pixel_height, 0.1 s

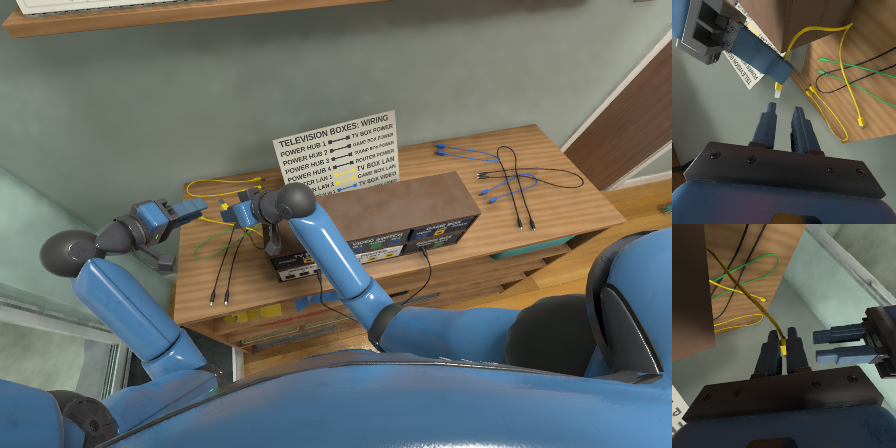R -251 537 359, -79 56 25, -54 -45 -71, 13. L -314 502 351, 45 50 74, -64 76 -13, 24. Base. Camera 758, 0 85 53, 100 0 0

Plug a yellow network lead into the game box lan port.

R240214222501517489487 L191206238488491500507 B500500500
